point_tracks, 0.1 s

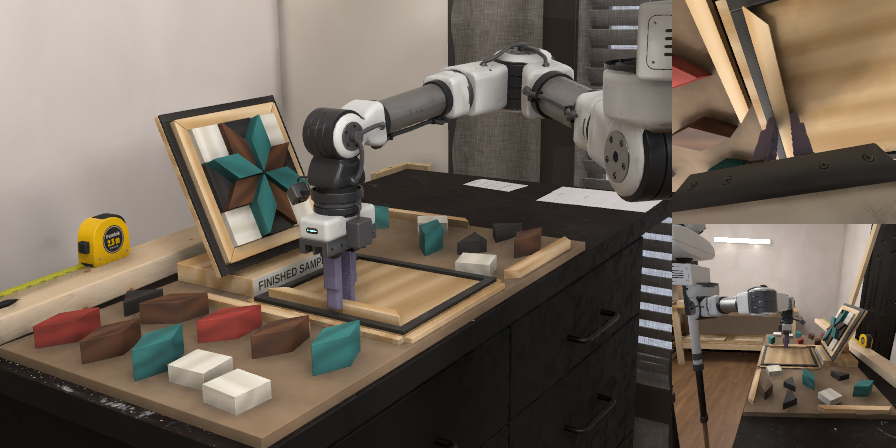R 7 99 1254, 4 97 25, 59 -23 77, 18. Base. Camera 460, -4 -97 -25
0: (336.6, 210.2, 1.224)
1: (331.8, 300.1, 1.240)
2: (348.4, 292.0, 1.269)
base: (0.000, 0.000, 0.000)

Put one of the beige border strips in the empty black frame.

0: (335.9, 211.8, 1.223)
1: (332.7, 300.9, 1.242)
2: (345.9, 294.4, 1.265)
